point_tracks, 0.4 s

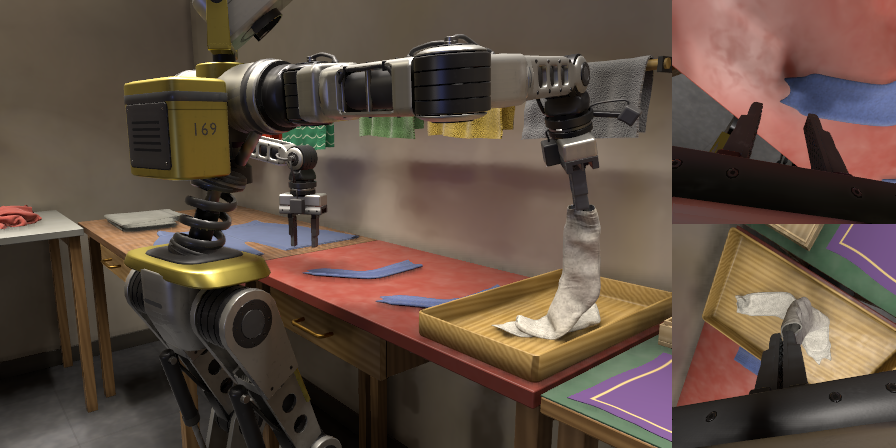R 404 -38 891, 29 88 36, -16 42 -89, 2. L -79 44 1353, 2 98 18, 94 4 -34, 45. Base. Camera 1130, -2 -98 -18
0: (569.9, 131.4, 0.848)
1: (578.1, 197.6, 0.901)
2: (581.3, 202.7, 0.882)
10: (301.8, 193.2, 1.331)
11: (315.4, 241.4, 1.342)
12: (291.5, 240.0, 1.364)
base: (0.000, 0.000, 0.000)

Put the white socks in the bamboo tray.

0: (580.7, 146.4, 0.858)
1: (588.6, 210.9, 0.911)
2: (590.9, 216.2, 0.893)
10: (301.8, 193.1, 1.331)
11: (315.4, 241.3, 1.342)
12: (291.5, 239.9, 1.364)
